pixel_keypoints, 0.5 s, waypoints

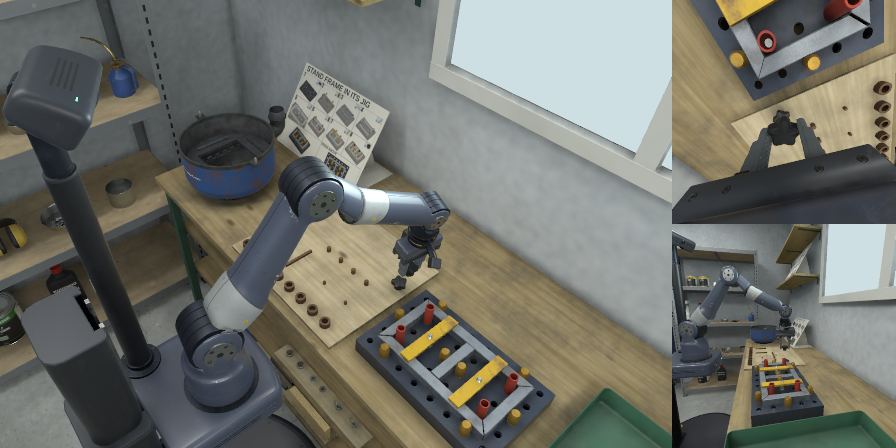R 186 109 1382, -10 62 77, -85 36 -39, 38. Base. Camera 1169, 1 -73 -68

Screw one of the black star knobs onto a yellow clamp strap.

R636607398621639405613661397 B500500500
